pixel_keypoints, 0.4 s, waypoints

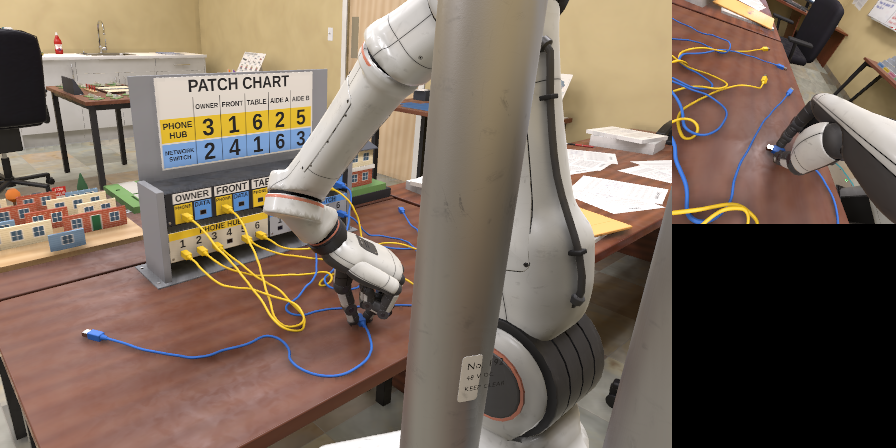R 48 164 941, -8 85 52, 98 -3 19, 0, tips 19 51 177, 24 78 178, 9 62 94, -14 58 83, -30 57 75. Base. Camera 508, 2 -93 -36

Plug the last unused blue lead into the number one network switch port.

R546539498522619493532620494t506530489i503474488m500502495r500502496l500501498 B500500500
